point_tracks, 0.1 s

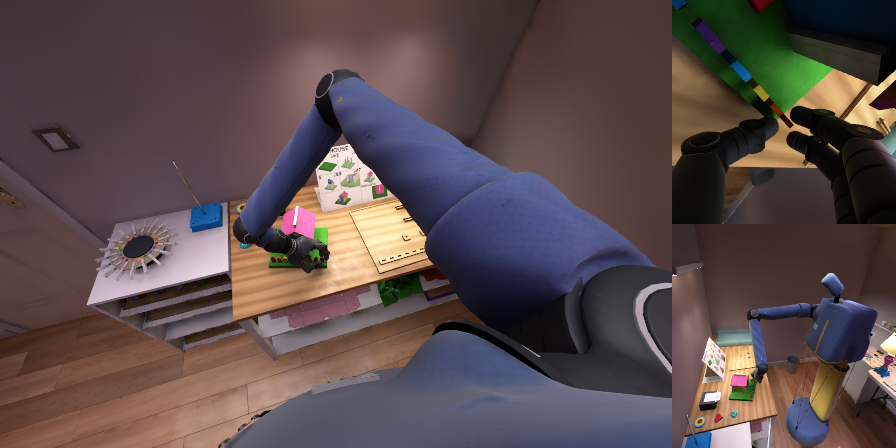R -61 141 985, 52 33 79, 49 -87 5, 10, tips 0 -17 176, 15 16 178, -15 14 177. Base. Head -22 50. Camera 910, 0 -64 -77
0: (301.1, 250.8, 0.891)
1: (318.1, 261.4, 0.985)
2: (321.8, 254.9, 0.986)
3: (0.000, -0.017, 0.176)
4: (0.015, 0.016, 0.178)
5: (-0.015, 0.014, 0.177)
base: (0.000, 0.000, 0.000)
head: (-0.382, 0.872)

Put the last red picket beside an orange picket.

0: (301.2, 250.8, 0.891)
1: (318.0, 261.6, 0.985)
2: (321.9, 254.7, 0.986)
3: (0.000, -0.018, 0.176)
4: (0.015, 0.016, 0.177)
5: (-0.015, 0.016, 0.178)
